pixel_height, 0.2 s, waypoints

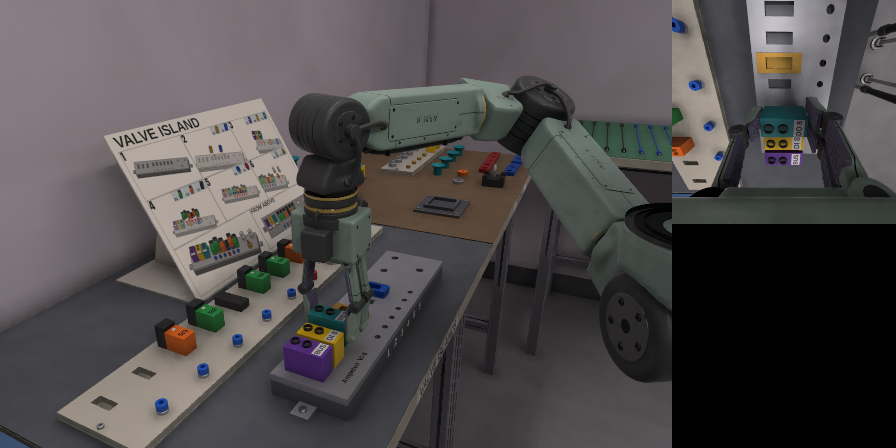R -10 355 551, 0 100 0, 89 0 -45, 53. Base. Camera 425, -1 38 93, 100 2 0

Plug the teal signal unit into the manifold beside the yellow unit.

R333318065500500500491
